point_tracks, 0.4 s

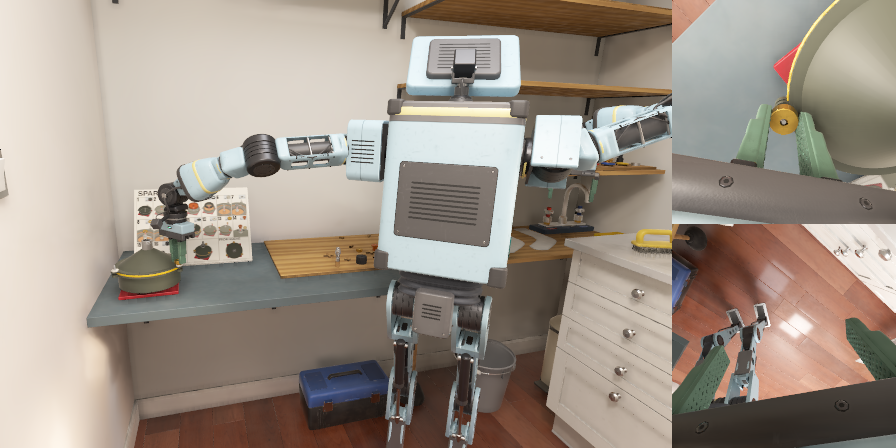R 780 -92 1392, -3 97 25, 93 12 -36, 110. L -495 109 1313, -3 97 24, -85 -15 50, 25. Base. Camera 1359, 3 -97 -25
0: (575.4, 159.2, 1.361)
1: (547.6, 193.7, 1.415)
2: (591.6, 197.4, 1.368)
10: (175.1, 220.7, 1.284)
11: (173.0, 256.4, 1.325)
12: (182.3, 259.1, 1.302)
base: (0.000, 0.000, 0.000)

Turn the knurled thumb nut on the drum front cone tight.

0: (575.4, 159.2, 1.361)
1: (547.6, 193.6, 1.415)
2: (591.7, 197.3, 1.368)
10: (175.2, 220.6, 1.285)
11: (176.4, 256.2, 1.327)
12: (179.2, 259.1, 1.302)
